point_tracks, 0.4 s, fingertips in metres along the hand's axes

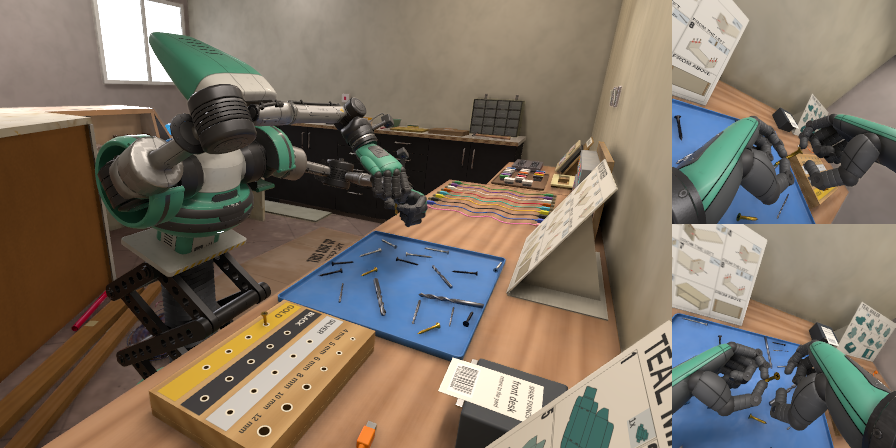R 122 -46 921, 10 94 34, 60 22 -77, 12, tips 18 28 106, 17 66 107, 6 43 74, -9 40 65, -21 39 60. L 136 -32 936, -64 32 -71, -77 -23 59, 0, tips 18 -37 106, 19 -52 108, 6 -45 65, -10 -42 57, -22 -41 52. Base. Camera 426, 4 -95 -32
0: (386.5, 149.4, 0.881)
1: (384.4, 201.4, 0.933)
2: (394.3, 203.9, 0.908)
3 thumb: (0.018, 0.028, 0.106)
4 index: (0.017, 0.066, 0.107)
5 middle: (0.006, 0.043, 0.074)
6 ring: (-0.009, 0.040, 0.065)
7 little: (-0.021, 0.039, 0.060)
10: (420.2, 195.1, 1.020)
11: (390.8, 208.2, 0.942)
12: (398.3, 210.0, 0.930)
13 thumb: (0.018, -0.037, 0.106)
14 index: (0.019, -0.052, 0.108)
15 middle: (0.006, -0.045, 0.065)
16 ring: (-0.010, -0.042, 0.057)
17 little: (-0.022, -0.041, 0.052)
base: (0.000, 0.000, 0.000)

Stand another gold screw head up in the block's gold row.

0: (392.1, 151.0, 0.892)
1: (390.0, 202.4, 0.944)
2: (400.0, 204.8, 0.919)
4 index: (0.017, 0.065, 0.107)
5 middle: (0.006, 0.044, 0.074)
6 ring: (-0.010, 0.040, 0.065)
7 little: (-0.021, 0.039, 0.059)
10: (420.0, 195.1, 1.020)
11: (390.5, 208.2, 0.942)
12: (398.2, 210.1, 0.930)
13 thumb: (0.018, -0.040, 0.106)
14 index: (0.019, -0.048, 0.105)
15 middle: (0.006, -0.045, 0.064)
16 ring: (-0.011, -0.041, 0.058)
17 little: (-0.021, -0.040, 0.053)
